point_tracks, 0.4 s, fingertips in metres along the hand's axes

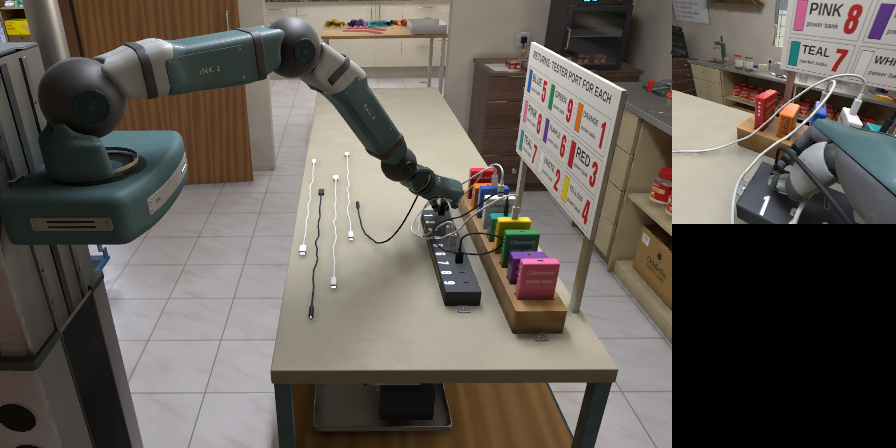R 259 -41 1355, 7 51 86, 100 -5 -5, 3, tips 16 34 125, 16 57 126, 6 45 63. Base. Camera 639, -1 -89 -45
0: (446.8, 177.7, 1.252)
1: (436.9, 206.4, 1.356)
2: (446.4, 205.9, 1.355)
3 thumb: (0.016, 0.034, 0.125)
4 index: (0.016, 0.057, 0.126)
5 middle: (0.006, 0.045, 0.063)
base: (0.000, 0.000, 0.000)

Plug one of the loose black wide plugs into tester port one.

0: (446.6, 180.8, 1.258)
1: (436.8, 209.7, 1.361)
2: (445.0, 209.2, 1.360)
3 thumb: (0.020, 0.070, 0.107)
4 index: (0.024, 0.021, 0.106)
